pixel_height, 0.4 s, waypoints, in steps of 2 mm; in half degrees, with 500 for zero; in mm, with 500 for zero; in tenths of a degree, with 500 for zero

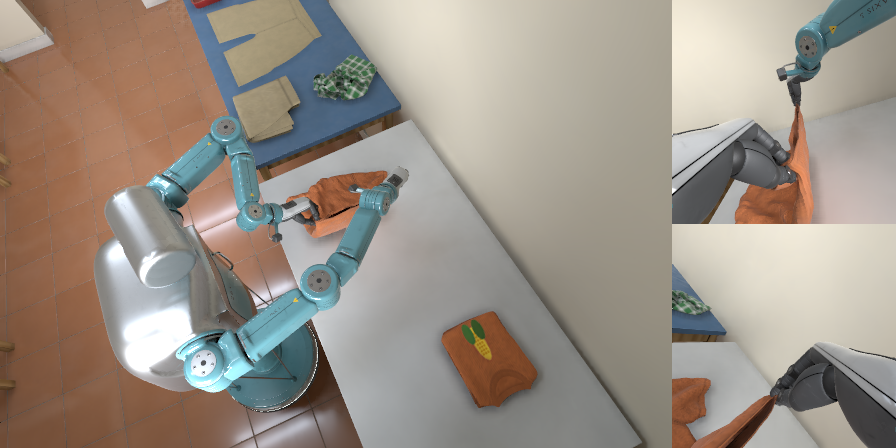R 61 1089 695, 7 94 33, 65 -30 70, 0, tips 10 44 124, 21 46 124, 5 53 127. L -198 1089 579, 41 91 -7, -64 24 -73, 0, tips 12 -41 125, 22 -50 126, 3 -52 126. Base. Camera 2118, -11 88 46, 99 12 0

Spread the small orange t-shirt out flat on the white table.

R400195500498501503501t510537479i496478487m500484491 L320231500499501501500t508460478i496526485m502514492 B500500500
